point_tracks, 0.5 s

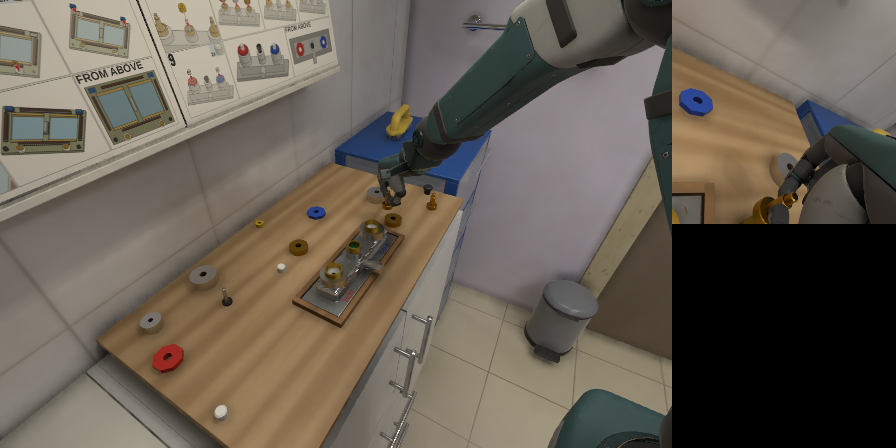R 117 -54 776, 0 75 66, -30 -63 72, 1, tips 18 34 106, 18 56 108, 7 44 63. Base. Camera 553, -2 -80 -61
0: (393.1, 151.3, 0.697)
1: (389.3, 201.8, 0.769)
2: (385.5, 196.3, 0.784)
3: (0.018, 0.034, 0.106)
4: (0.018, 0.056, 0.108)
5: (0.007, 0.044, 0.063)
base: (0.000, 0.000, 0.000)

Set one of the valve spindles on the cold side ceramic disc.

0: (380.0, 151.6, 0.614)
1: (377.4, 208.3, 0.685)
2: (372.6, 202.6, 0.699)
3: (0.018, 0.040, 0.103)
4: (0.020, 0.049, 0.104)
